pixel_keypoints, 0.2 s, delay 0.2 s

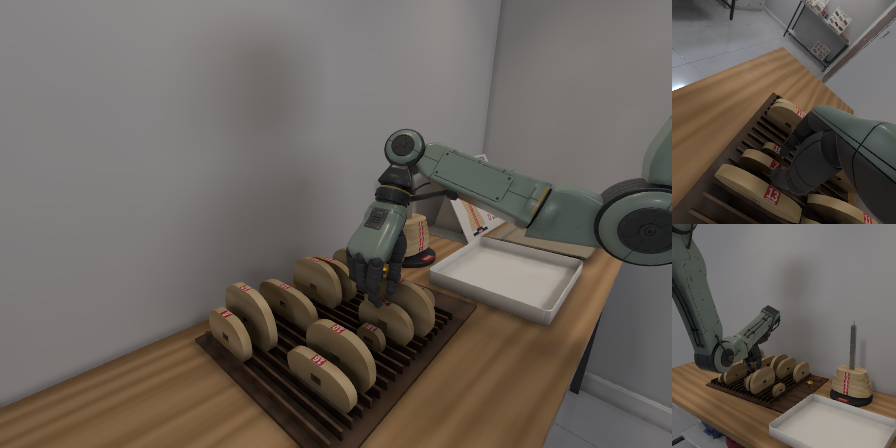R 89 127 573, 12 91 41, -67 38 -64, 12, tips 20 35 149, 21 78 150, 8 52 89, -13 48 79. Camera 416, -2 -95 -31

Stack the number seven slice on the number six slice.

R543537514552611516541628510t500500500i501500500m500500500r500500500
